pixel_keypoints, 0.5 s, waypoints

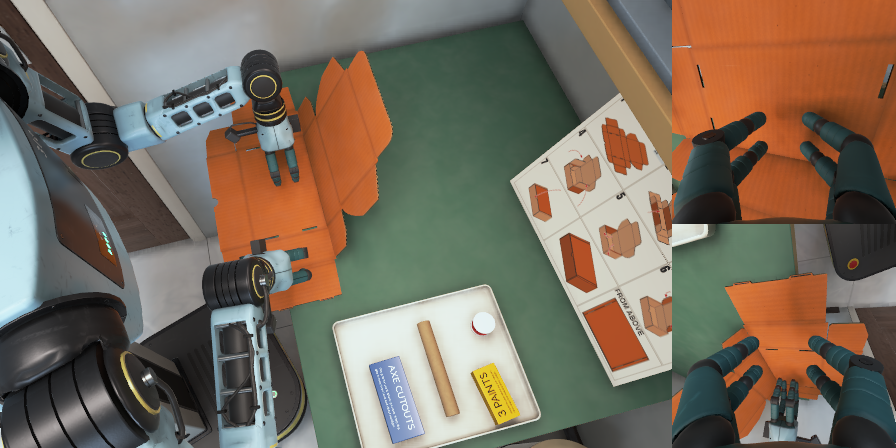R -94 72 874, 17 -4 98, -97 14 18, 50, tips 18 -33 131, 19 33 131, -19 34 131, -19 -33 132. L -106 -112 1018, 10 64 76, -22 -73 64, 36, tips 19 26 131, 19 -26 131, -19 -26 131, -19 26 131. Base. Camera 901, -4 -43 -90

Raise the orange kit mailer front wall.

R423574500463556500428564499t500499500i500500500m500500500r500500500 L443343503452398504458427501t500500500i500499501m500500500r500500500 B483512486
